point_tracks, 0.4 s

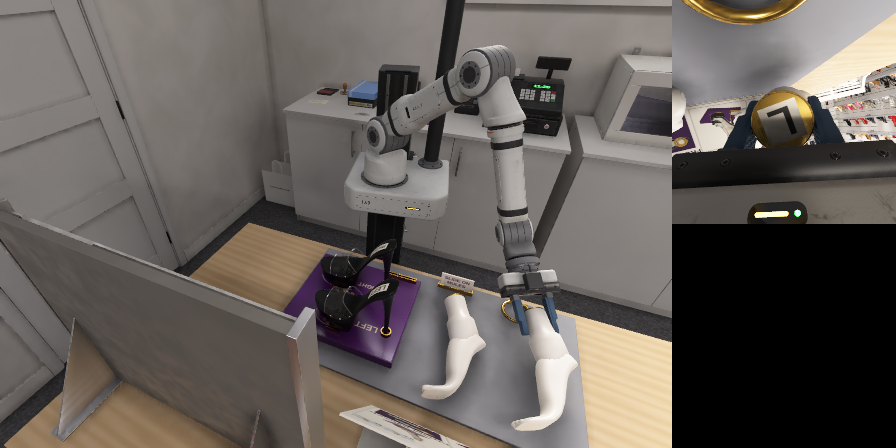R 434 224 749, 4 92 -39, 99 -10 -13, 48. Base. Camera 702, -2 -81 -59
0: (523.9, 273.0, 0.795)
1: (521.0, 328.7, 0.754)
2: (555.0, 326.8, 0.745)
base: (0.000, 0.000, 0.000)

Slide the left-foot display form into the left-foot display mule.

0: (518.1, 238.7, 0.726)
1: (517.8, 299.4, 0.706)
2: (550.0, 295.2, 0.690)
